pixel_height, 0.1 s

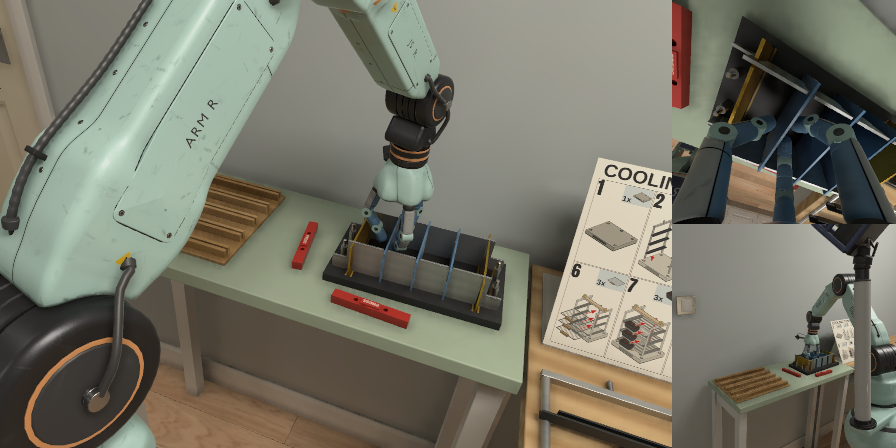R 139 485 674, 1 100 1, 94 0 -33, 20, tips 0 -19 146, 14 9 146, -15 9 146. Base. Camera 528, 5 57 82, 100 -8 0

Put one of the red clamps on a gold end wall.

R395232054500500500502t500500500i502501501m498500501
